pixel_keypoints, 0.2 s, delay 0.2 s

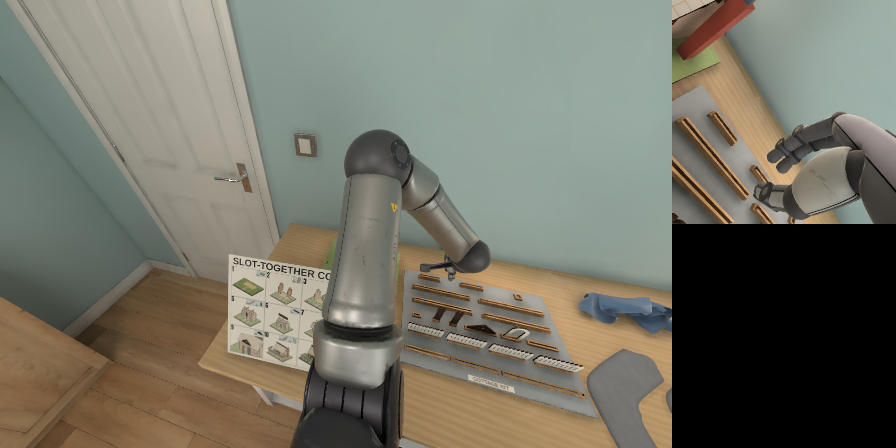R 322 137 631, 20 77 60, 29 -63 72, 19, tips 13 24 105, 20 55 106, 5 55 105, -8 34 55. Base. Head -75 40. Camera 712, 0 -77 -64

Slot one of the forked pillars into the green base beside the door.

R598564543611611517610598508t500500500i500500500m500499500r499500500 B500500500 E501500
